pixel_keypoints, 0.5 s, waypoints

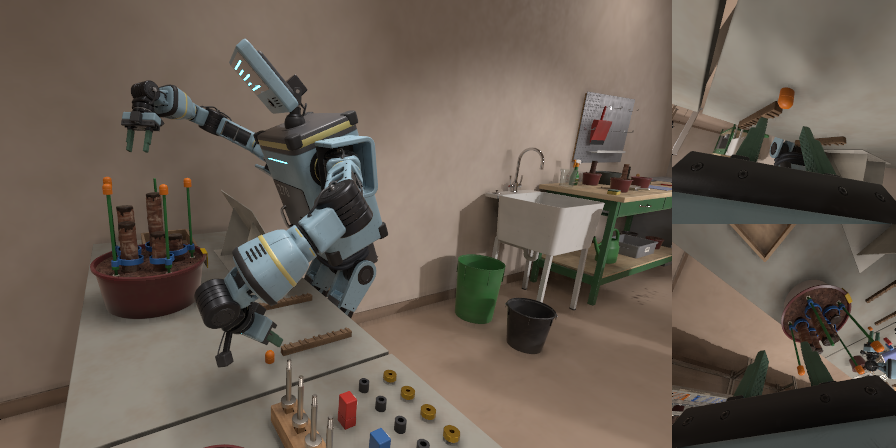R -675 -258 1255, -4 98 -18, 100 4 0, 46. L -157 263 855, 32 55 77, -86 -17 48, 46. Base. Camera 1301, 4 -97 -25

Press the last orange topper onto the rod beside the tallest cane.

R307337500 L407668512422684511444698511 B500500500
